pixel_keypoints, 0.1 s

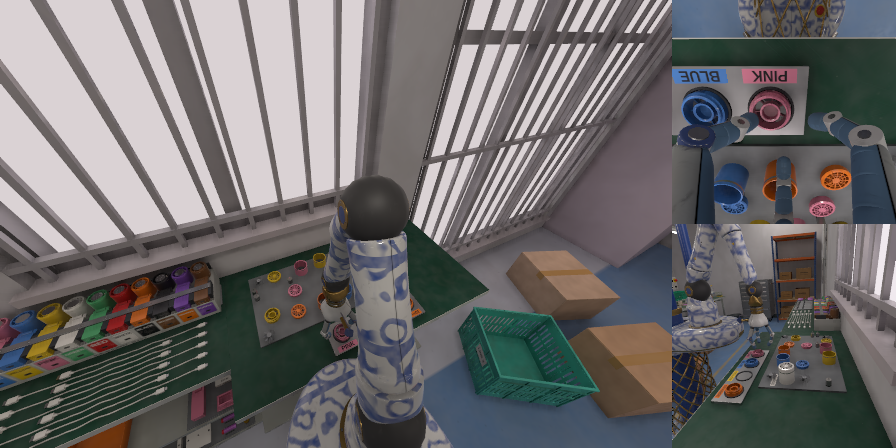R -1 335 748, 0 77 64, -100 -6 8, 61, tips 0 -40 147, 33 19 147, -33 19 146. Base. Camera 1549, 0 -77 -63

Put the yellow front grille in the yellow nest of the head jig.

R483609501498641500472638501t500499500i501501500m498501501 B500500500
